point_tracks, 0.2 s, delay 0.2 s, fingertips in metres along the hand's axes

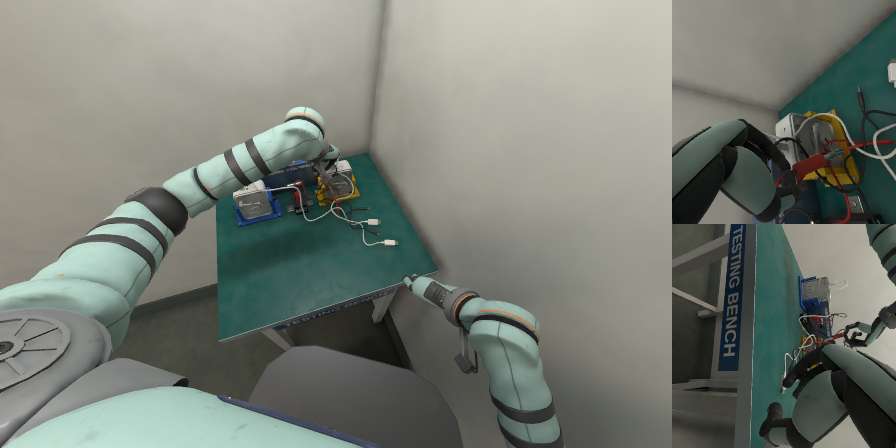R 192 139 532, 26 13 96, -82 -49 29, 12, tips 15 22 91, 15 57 92, 5 36 62. L -37 -136 635, -27 42 86, -64 59 -49, 0, tips 15 -31 91, 16 -45 92, 5 -38 53. Base. Head 14 49. Camera 1380, -3 -58 -81
0: (428.1, 294.4, 0.417)
1: (428.7, 290.1, 0.528)
2: (415.5, 281.9, 0.537)
3 thumb: (0.015, 0.022, 0.091)
4 index: (0.015, 0.057, 0.092)
5 middle: (0.005, 0.036, 0.062)
10: (333.1, 138.3, 0.531)
11: (318.4, 173.2, 0.630)
12: (323.5, 169.5, 0.640)
13 thumb: (0.015, -0.031, 0.091)
14 index: (0.016, -0.045, 0.092)
15 middle: (0.005, -0.038, 0.053)
base: (0.000, 0.000, 0.000)
head: (0.239, 0.850)

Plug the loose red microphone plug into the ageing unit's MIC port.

0: (427.9, 294.4, 0.417)
1: (428.6, 290.0, 0.527)
2: (415.3, 281.9, 0.537)
4 index: (0.015, 0.056, 0.092)
5 middle: (0.005, 0.037, 0.063)
10: (305.4, 96.3, 0.488)
11: (276.2, 124.5, 0.575)
12: (281.8, 121.1, 0.586)
13 thumb: (0.018, -0.050, 0.078)
14 index: (0.020, -0.028, 0.080)
base: (0.000, 0.000, -0.001)
